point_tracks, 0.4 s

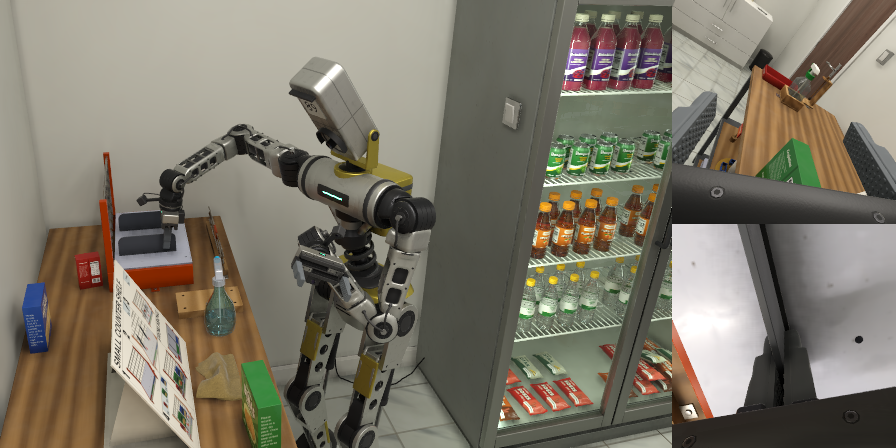R -526 62 1998, -19 91 36, -28 -41 87, 3. L -26 141 1421, 16 47 -87, -88 -33 -33, 104. Base. Camera 1849, 4 -91 -41
0: (169.0, 207.3, 1.954)
1: (165.5, 244.6, 1.988)
2: (165.1, 241.3, 2.008)
10: (316.3, 258.7, 1.525)
11: (298.0, 278.6, 1.400)
12: (348.0, 295.0, 1.441)
base: (0.000, 0.000, 0.000)

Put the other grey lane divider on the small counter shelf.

0: (169.0, 207.6, 1.955)
1: (165.8, 246.4, 1.979)
2: (165.0, 240.1, 2.018)
10: (316.2, 258.8, 1.525)
11: (298.0, 278.7, 1.400)
12: (347.9, 295.0, 1.441)
